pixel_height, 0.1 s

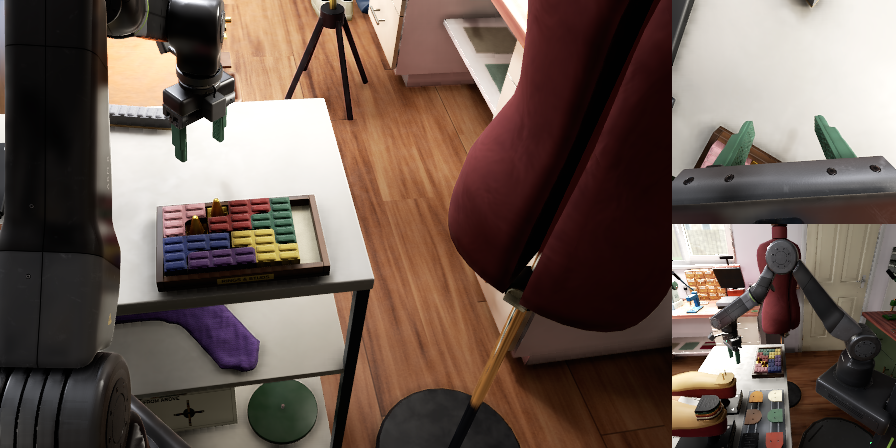R -177 724 846, -7 100 -2, 65 6 76, 71. Base. Camera 798, 5 73 68, 100 -7 0

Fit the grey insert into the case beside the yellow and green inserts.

R179128072503479498500
